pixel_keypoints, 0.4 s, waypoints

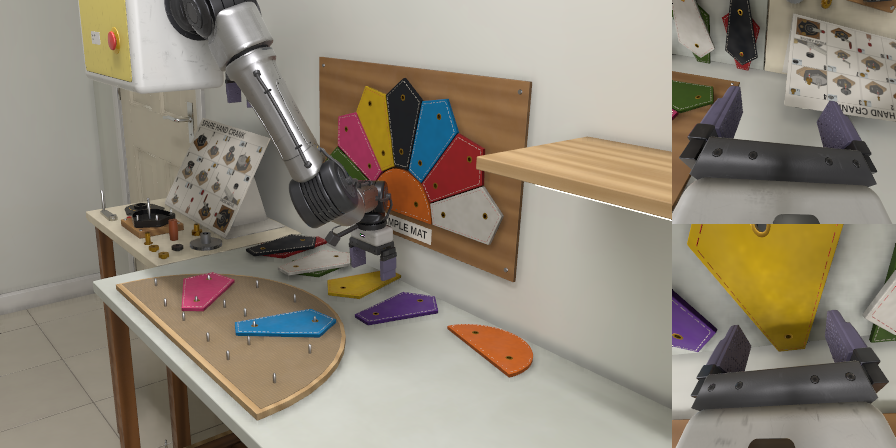R 86 100 1644, 6 94 35, -61 -24 75, 94. L -240 -323 1846, 0 95 31, -59 -25 77, 94. Base. Camera 639, 0 -95 -31

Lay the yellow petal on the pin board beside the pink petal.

R534502504552585505520563504 L406244500
